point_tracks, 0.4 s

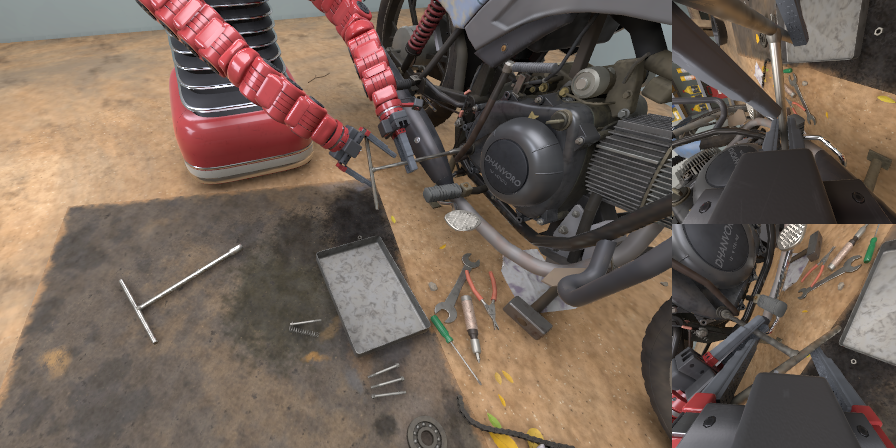R 114 -139 823, 76 40 51, -55 82 18, 80. L 194 -146 835, 35 94 -4, -23 13 96, 10. Camera 794, 4 -64 -77
0: (344.5, 143.5, 0.762)
1: (391.3, 151.3, 0.814)
2: (368.8, 184.7, 0.832)
10: (393.7, 123.2, 0.840)
11: (407.5, 167.9, 0.850)
12: (412.8, 164.5, 0.820)

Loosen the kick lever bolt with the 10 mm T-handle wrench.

0: (343.5, 143.1, 0.770)
1: (391.0, 151.3, 0.817)
2: (370.4, 185.6, 0.825)
10: (394.3, 123.6, 0.844)
11: (410.2, 167.0, 0.844)
12: (413.7, 164.4, 0.825)
